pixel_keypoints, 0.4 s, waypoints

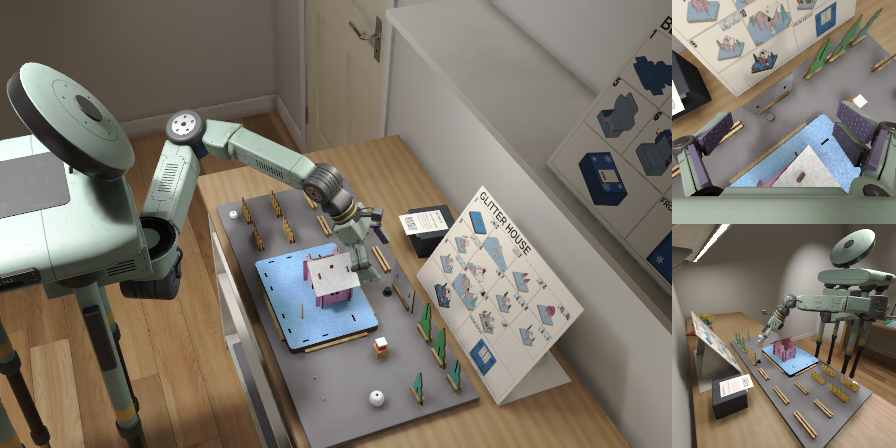R 104 86 1761, 54 72 44, -29 65 -70, 119. Base. Camera 1405, 2 -74 -67

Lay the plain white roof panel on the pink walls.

R540509490558519504573580503
